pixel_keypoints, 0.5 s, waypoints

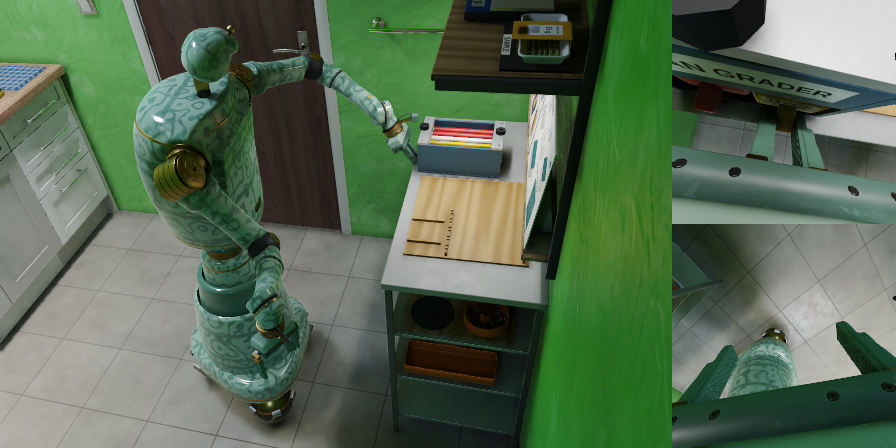R -145 348 1550, 10 75 65, -64 55 -53, 110. L 278 -232 2107, 60 69 40, -28 65 -70, 17. Base. Camera 1255, -10 -75 -65

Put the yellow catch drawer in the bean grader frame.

R436655500 L560364500579404502580399497 B500500500
